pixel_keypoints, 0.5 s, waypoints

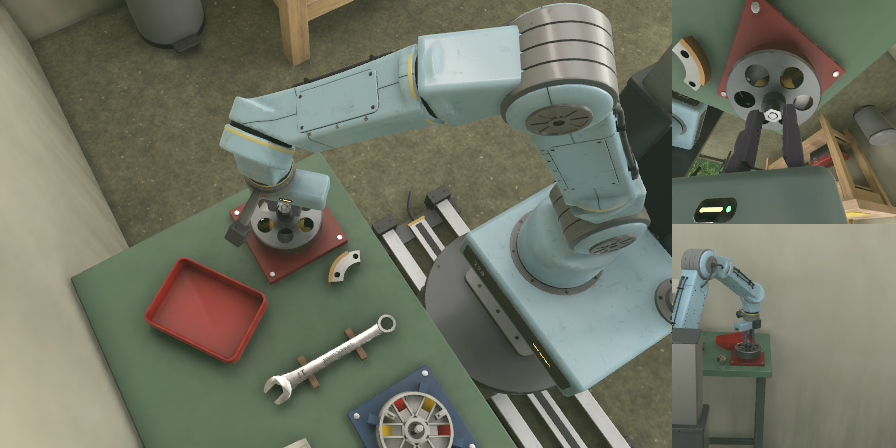R -88 -29 867, 0 40 92, -98 -21 8, 25. Camera 1692, 1 -39 -92

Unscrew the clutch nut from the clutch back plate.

R438401505449481497441442512
